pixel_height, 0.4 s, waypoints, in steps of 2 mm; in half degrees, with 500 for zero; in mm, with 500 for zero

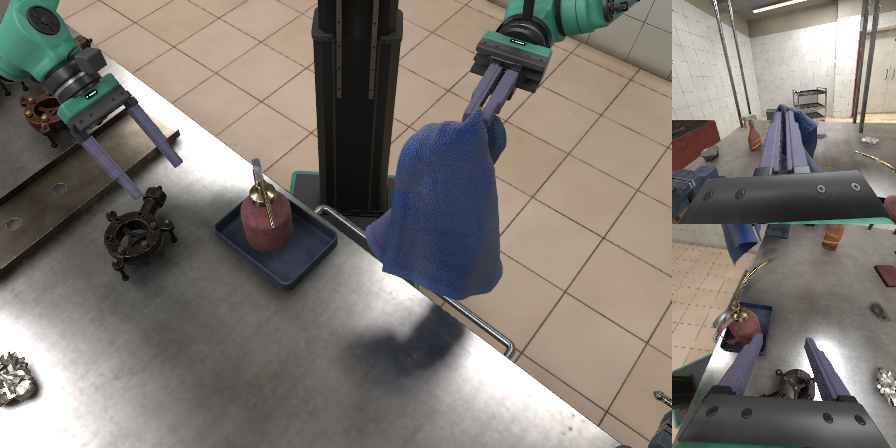R -255 620 530, 59 67 -46, -61 0 -79, 62. L 150 449 463, -47 -9 -88, -88 0 47, 4. Camera 1665, -1 81 58, 100 1 0

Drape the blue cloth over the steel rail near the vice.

R153173522500500500500 L444159611483492508497
